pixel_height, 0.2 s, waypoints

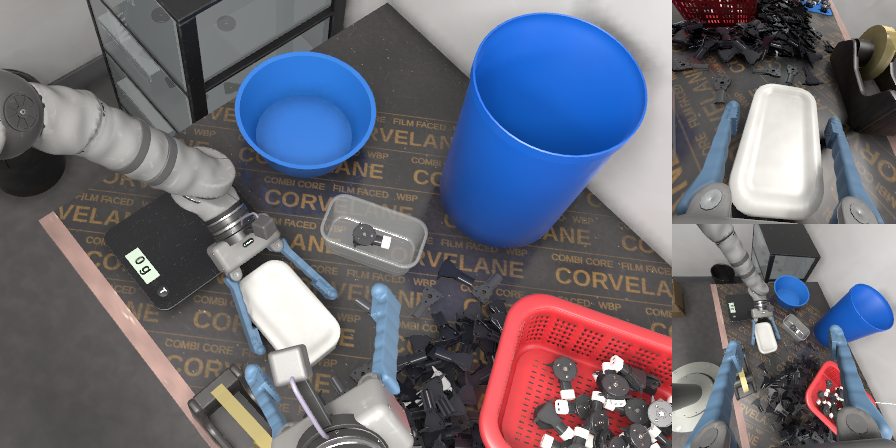R 37 684 218, -7 64 76, 80 -42 43, 124. L 17 1122 393, 56 50 -66, -76 0 -65, 124. Camera 1145, 7 89 44, 100 -7 0

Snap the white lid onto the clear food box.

R321341461 L293318023500500500461
